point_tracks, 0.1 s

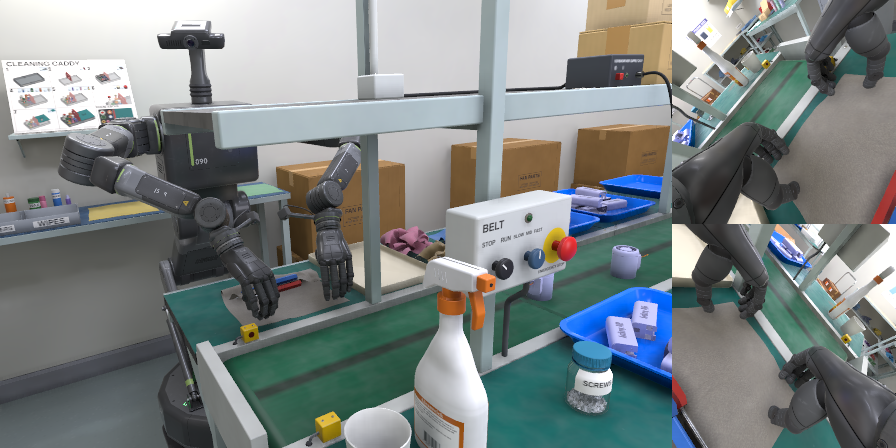R -165 180 1000, 4 96 28, 81 13 -57, 41, tips 15 19 125, 21 74 126, 4 75 125, -13 75 122, -27 77 109. L -18 153 1077, 5 96 27, -14 -26 95, 41, tips 15 -19 124, 21 -75 125, 4 -75 125, -12 -76 121, -28 -78 109. Base. Camera 461, -5 -96 -27
0: (253.9, 254.0, 0.967)
1: (248.9, 303.0, 1.018)
2: (269.2, 309.6, 0.983)
3: (0.015, 0.019, 0.125)
4: (0.021, 0.074, 0.126)
5: (0.004, 0.075, 0.125)
6: (-0.013, 0.075, 0.122)
7: (-0.027, 0.077, 0.109)
10: (324.4, 239.6, 1.044)
11: (325.7, 283.6, 1.106)
12: (329.1, 294.0, 1.048)
13: (0.015, -0.019, 0.124)
14: (0.021, -0.075, 0.125)
15: (0.004, -0.075, 0.125)
16: (-0.012, -0.076, 0.121)
17: (-0.028, -0.078, 0.109)
base: (0.000, 0.000, 0.000)

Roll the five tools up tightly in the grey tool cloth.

0: (254.1, 256.1, 0.968)
1: (249.2, 304.9, 1.019)
2: (269.4, 311.6, 0.984)
3: (0.015, 0.018, 0.124)
4: (0.021, 0.075, 0.126)
7: (-0.028, 0.077, 0.109)
10: (324.5, 241.5, 1.046)
11: (325.8, 285.4, 1.107)
12: (329.2, 295.9, 1.049)
16: (-0.012, -0.075, 0.121)
17: (-0.027, -0.078, 0.109)
